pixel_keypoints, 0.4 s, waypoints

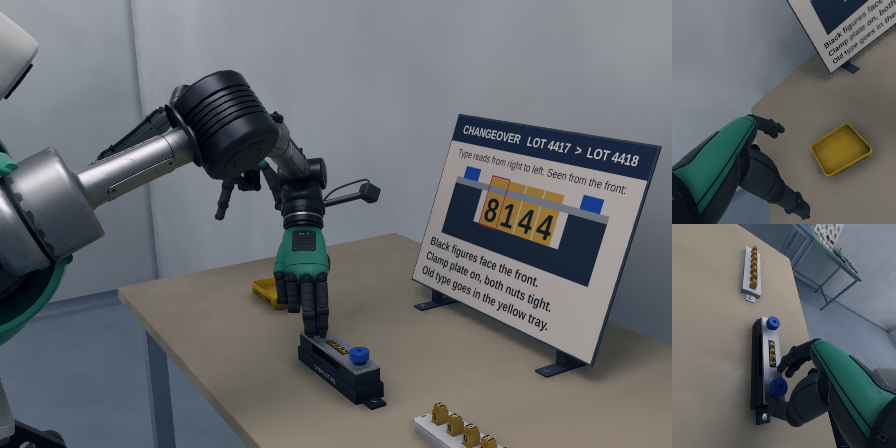R -28 142 1161, 4 96 28, 0 28 -96, 38, tips 15 20 124, 24 73 125, 6 74 125, -10 40 66, -22 39 60. L -155 -28 1444, 3 96 27, -87 16 -46, 96, tips 15 12 123, 23 -106 124, 6 -106 125, -10 -40 67, -21 -39 60. Base. Camera 511, -4 -96 -27

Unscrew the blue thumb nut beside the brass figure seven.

R475524502479633496478650508t500507500i500491500m500491500r500500500l500500499 L410378500t500500500i499500500m500500500r500500500l500500500 B500500500
